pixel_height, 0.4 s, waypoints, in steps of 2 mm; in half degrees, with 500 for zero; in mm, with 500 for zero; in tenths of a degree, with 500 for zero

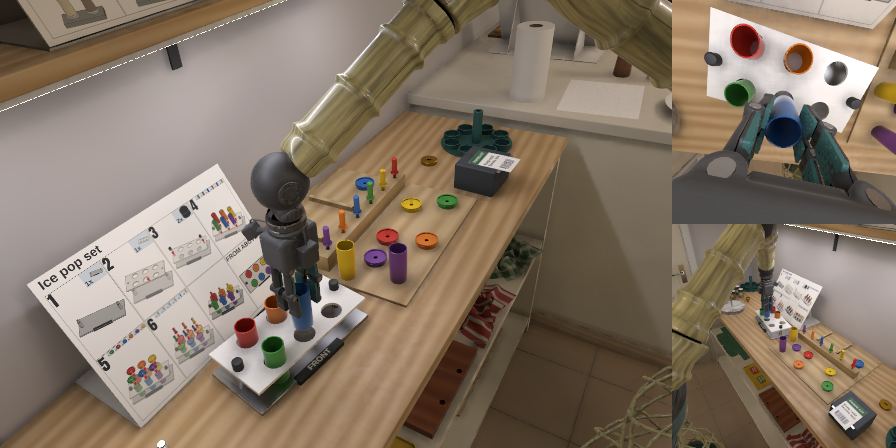R -117 609 656, -1 100 0, 66 0 75, 35. Base. Camera 1616, -5 58 82, 100 8 0

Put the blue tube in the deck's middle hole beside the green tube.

R298299500500500500466 B500500500
